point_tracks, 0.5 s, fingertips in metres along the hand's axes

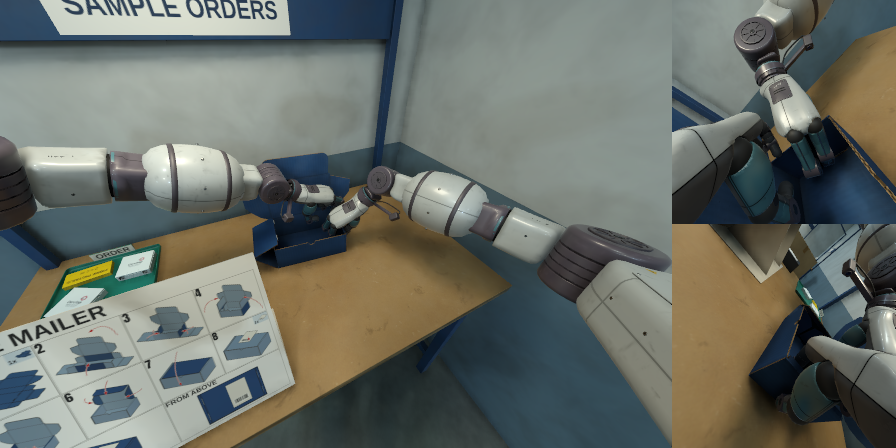R 15 33 799, -11 52 85, -95 19 -24, 3, tips 22 50 151, 29 73 153, 6 74 152. L -39 -31 791, 10 50 86, -88 44 -15, 27, tips 24 -25 133, 25 -91 135, 8 -55 93. Base. Head 3 40. Camera 568, 0 -77 -64
0: (343.9, 213.8, 0.698)
1: (342.2, 231.7, 0.802)
2: (336.0, 233.0, 0.797)
3 thumb: (0.022, 0.050, 0.151)
4 index: (0.029, 0.073, 0.153)
5 middle: (0.006, 0.074, 0.152)
10: (318.3, 193.3, 0.688)
11: (317.9, 217.1, 0.788)
12: (329.8, 211.3, 0.795)
13 thumb: (0.024, -0.025, 0.133)
14 index: (0.025, -0.091, 0.135)
15 middle: (0.008, -0.055, 0.093)
base: (0.000, 0.000, 0.000)
head: (0.051, 0.698)

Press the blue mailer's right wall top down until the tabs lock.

0: (343.9, 214.6, 0.700)
1: (341.8, 232.5, 0.805)
2: (336.5, 233.6, 0.800)
3 thumb: (0.029, 0.074, 0.141)
4 index: (0.029, 0.058, 0.147)
5 middle: (0.006, 0.066, 0.148)
10: (318.6, 197.0, 0.697)
11: (318.2, 220.0, 0.797)
12: (329.9, 214.3, 0.804)
14 index: (0.024, -0.090, 0.135)
